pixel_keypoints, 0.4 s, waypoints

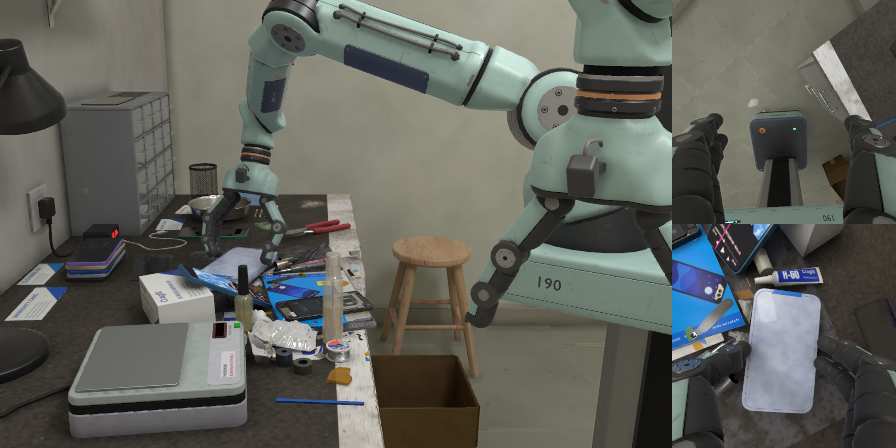R -190 53 1346, -15 99 -7, -97 -13 22, 86, tips 0 -55 177, 15 53 178, -15 53 178. L 208 87 554, -1 96 28, -86 -15 50, 152, tips 0 92 177, 15 -91 178, -15 -91 178. Camera 1216, 1 -96 -27

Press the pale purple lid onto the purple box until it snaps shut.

R413446500429541499378529500t500500500i500500500m500500500 L767443500
